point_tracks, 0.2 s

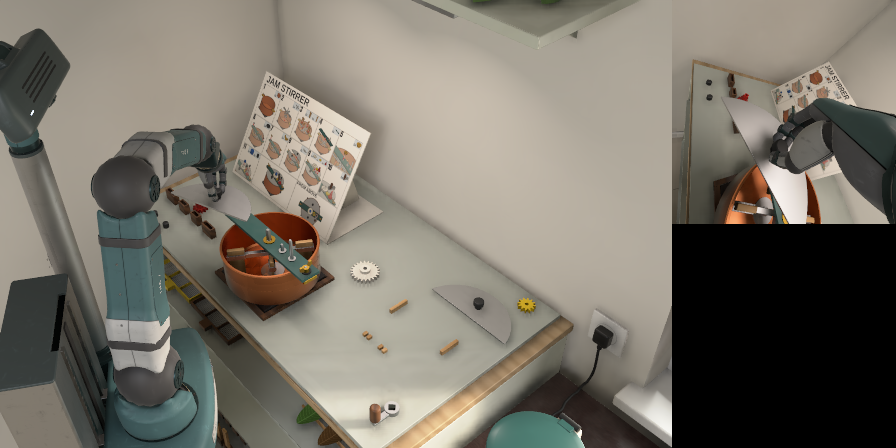R -273 -74 1733, 4 77 64, 12 -64 76, 15, tips 15 31 124, 24 60 125, 5 61 125. Base. Camera 1270, -4 -77 -64
0: (207.5, 146.6, 1.656)
1: (213.2, 195.2, 1.720)
2: (216.9, 186.0, 1.746)
3: (0.015, 0.031, 0.124)
4: (0.024, 0.060, 0.125)
5: (0.005, 0.061, 0.125)
base: (0.000, 0.000, 0.000)

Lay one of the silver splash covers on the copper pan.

0: (234.3, 150.2, 1.660)
1: (239.3, 196.6, 1.729)
2: (242.1, 191.2, 1.744)
3: (0.016, 0.053, 0.116)
4: (0.022, 0.049, 0.121)
5: (0.005, 0.051, 0.120)
